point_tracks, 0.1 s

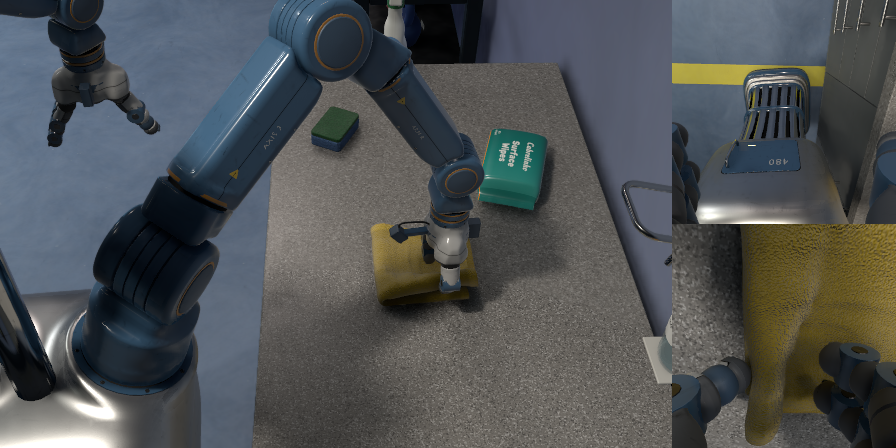R 172 69 1313, 1 70 71, -10 -71 70, 42, tips 0 -33 116, 15 31 117, -15 32 118. L -357 -150 1247, 1 71 71, 100 -7 6, 115, tips 0 72 116, 15 -71 117, -15 -71 117. Camera 1036, -1 -71 -71
0: (448.3, 212.8, 1.228)
1: (445.5, 280.5, 1.292)
2: (438.2, 251.9, 1.335)
3: (0.000, -0.033, 0.116)
4: (0.015, 0.031, 0.117)
5: (-0.015, 0.032, 0.118)
10: (83.4, 58.3, 1.162)
11: (145.7, 122.0, 1.252)
12: (56.4, 127.9, 1.243)
13: (0.000, 0.072, 0.116)
14: (0.015, -0.071, 0.117)
15: (-0.015, -0.071, 0.117)

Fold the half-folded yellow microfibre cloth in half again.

0: (452.2, 196.1, 1.220)
1: (449.0, 265.1, 1.283)
2: (441.8, 236.7, 1.327)
10: (83.1, 58.3, 1.162)
11: (145.5, 122.0, 1.251)
12: (56.1, 128.0, 1.243)
